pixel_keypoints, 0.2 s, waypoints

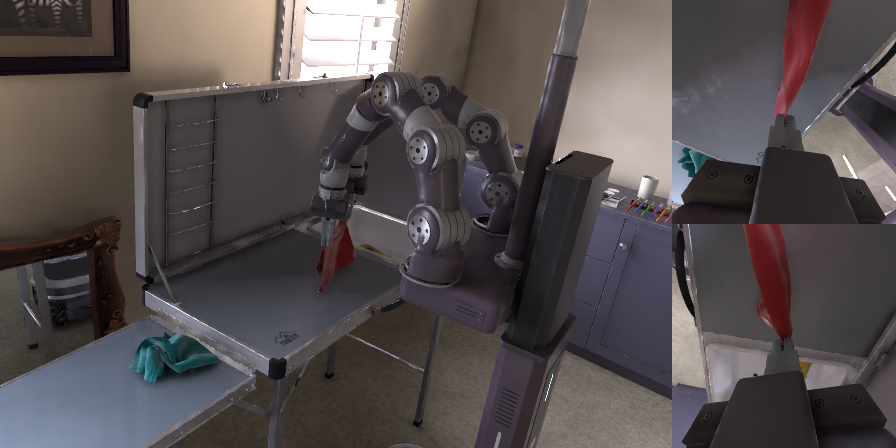R 32 -31 1770, -11 92 37, -97 -18 19, 2. L -24 44 1566, -10 92 37, 97 18 -17, 2. Base. Camera 1580, 11 -92 -37

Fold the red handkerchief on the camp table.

R514424502514482502504480501 L505460501502523501497522500 B500501500
